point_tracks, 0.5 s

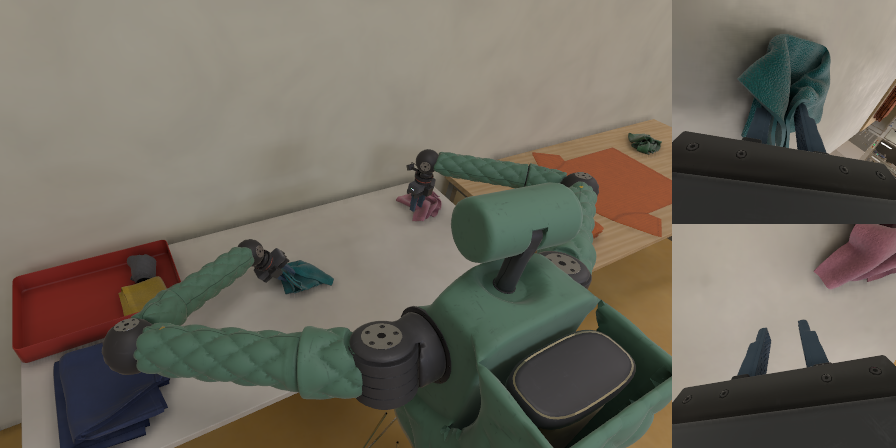R 319 -72 1752, -8 76 65, 74 -39 55, 35. L -170 178 1554, 49 42 77, 72 -68 -9, 28. Base. Camera 1990, 9 -76 -65
0: (421.7, 180.1, 1.674)
1: (410.8, 207.5, 1.737)
2: (419.8, 202.4, 1.767)
10: (265.9, 261.7, 1.462)
11: (291.6, 269.1, 1.551)
12: (282.0, 278.2, 1.556)
base: (0.000, 0.000, 0.000)

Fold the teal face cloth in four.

0: (411.3, 184.6, 1.633)
1: (401.2, 212.9, 1.694)
2: (409.2, 206.8, 1.727)
10: (255.0, 264.2, 1.442)
11: (282.3, 270.9, 1.531)
12: (271.5, 281.0, 1.537)
